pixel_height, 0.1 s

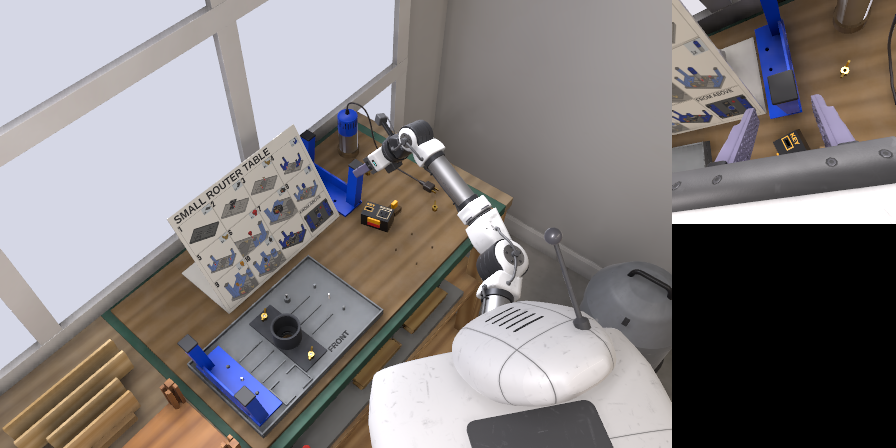R 35 1219 1167, -52 79 33, 67 13 73, 60. Base. Camera 1392, -3 78 62, 100 4 0

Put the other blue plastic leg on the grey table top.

R360172141 B500500500
